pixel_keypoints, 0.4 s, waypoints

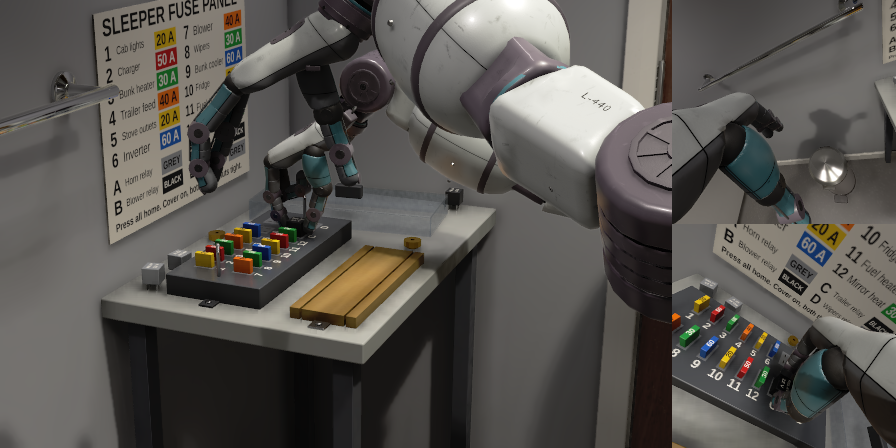R -60 -6 1720, 0 95 32, -92 -13 38, 8, tips 22 38 153, 24 77 154, 9 55 79. L -59 -55 1151, 0 95 32, 100 -1 0, 119, tips 21 13 152, 30 -130 154, 6 -130 154. Base. Camera 1408, -1 -95 -31

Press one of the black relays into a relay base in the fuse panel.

R459386501467499502455497500t502527490i505474490m500500500 L437245502507417502372418502 B500500499
